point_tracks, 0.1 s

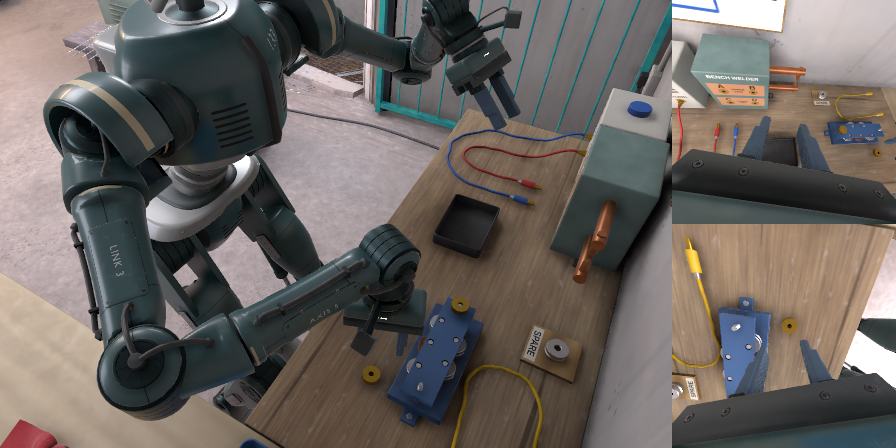R 71 184 760, 3 70 72, -98 -11 14, 44. L 291 -186 852, 53 83 17, -68 54 -50, 38. Base. Camera 768, -2 -70 -72
0: (384.6, 296.6, 0.674)
1: (402.1, 346.0, 0.756)
2: (360.3, 340.0, 0.765)
10: (470.5, 52.8, 0.831)
11: (495.6, 122.2, 0.837)
12: (512.7, 107.7, 0.866)
base: (0.000, 0.000, 0.000)

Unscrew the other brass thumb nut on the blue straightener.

0: (395.2, 289.1, 0.679)
1: (408.1, 347.3, 0.750)
2: (373.5, 324.9, 0.779)
